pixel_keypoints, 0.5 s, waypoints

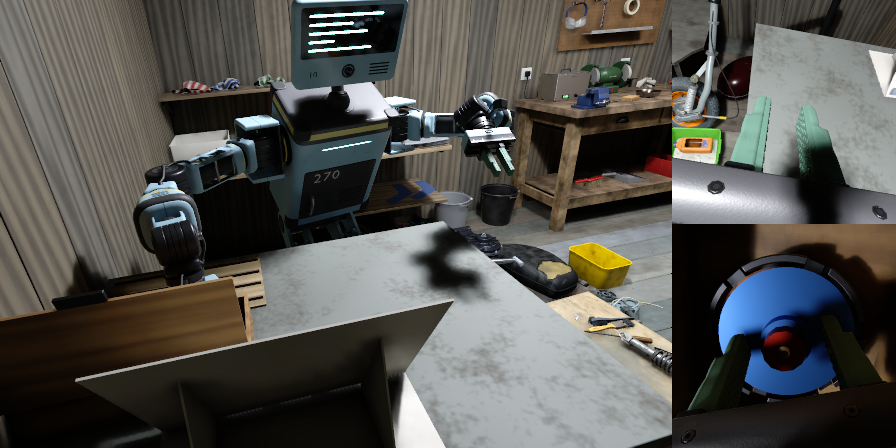R -255 229 766, 15 94 29, -84 28 -47, 57. L 383 -124 912, 13 79 -60, -99 10 -9, 22. Base. Camera 558, -7 -91 -42

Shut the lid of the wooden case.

R349574486384647487345672486 L646368501656419500673417500 B500500500
